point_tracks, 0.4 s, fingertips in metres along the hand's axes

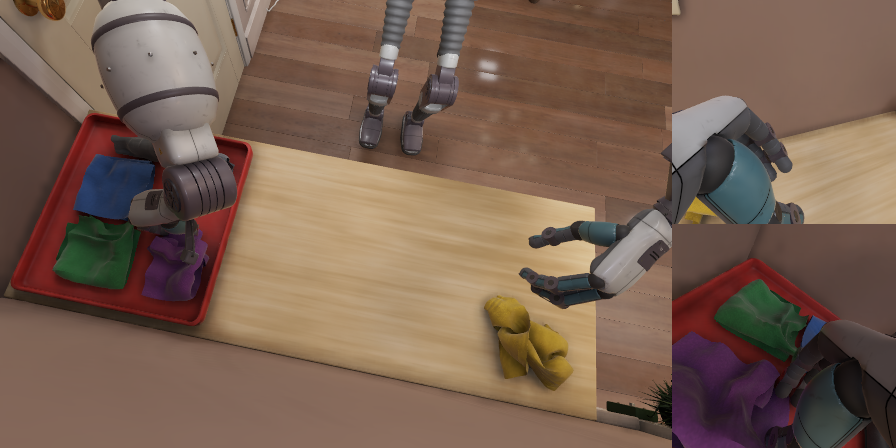R -324 9 756, -3 28 96, -98 -17 2, 34, tips 21 31 153, 30 85 155, 6 85 155. L 329 57 604, -57 5 82, 32 -90 28, 38, tips 22 -29 154, 30 -87 155, 5 -88 155. Base. Camera 765, 3 -29 -96
0: (149.3, 208.8, 0.641)
1: (188.9, 230.0, 0.756)
2: (163.0, 225.3, 0.757)
3 thumb: (0.021, 0.031, 0.153)
4 index: (0.030, 0.085, 0.155)
5 middle: (0.006, 0.085, 0.155)
10: (626.3, 260.2, 0.506)
11: (539.9, 241.5, 0.612)
12: (533.8, 274.6, 0.596)
13 thumb: (0.022, -0.029, 0.154)
14 index: (0.030, -0.087, 0.155)
15 middle: (0.005, -0.088, 0.155)
base: (0.000, 0.000, 0.000)

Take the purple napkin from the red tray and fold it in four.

0: (150.2, 209.0, 0.644)
1: (189.4, 230.1, 0.758)
2: (163.7, 225.5, 0.759)
10: (626.6, 260.0, 0.505)
11: (540.1, 241.3, 0.612)
12: (534.0, 274.5, 0.596)
